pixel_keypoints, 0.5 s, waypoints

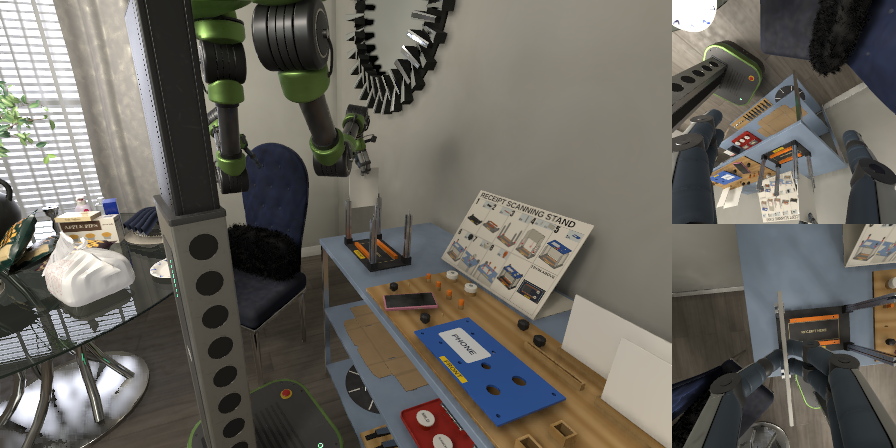R 114 -217 1353, 27 90 35, 31 26 -91, 0, tips 0 -7 145, 12 9 145, -12 8 146. L -388 -245 1442, 31 93 18, 45 -31 84, 126, tips 0 75 145, 12 -74 147, -12 -74 147. Base. Camera 582, -2 -94 -34

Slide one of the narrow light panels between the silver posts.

R519410522525450526527451518t500521488i500482491m500480489 L402376500422412500400420500 B500500500
